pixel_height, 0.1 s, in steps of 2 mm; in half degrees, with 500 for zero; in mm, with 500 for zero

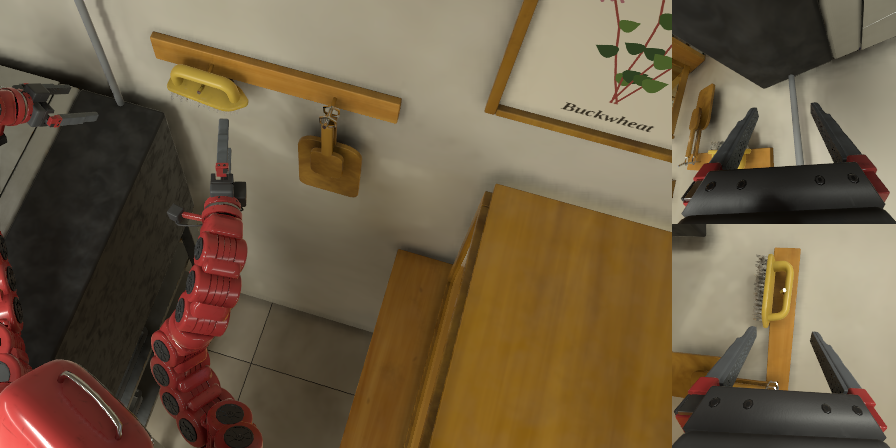R -174 1313 739, -3 10 99, 4 -99 10, 80. L -485 1408 874, 50 71 50, -70 0 71, 77. Camera 2834, 2 92 40, 100 -2 0

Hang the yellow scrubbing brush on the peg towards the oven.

R225142760499501500500 L077102713500500500500
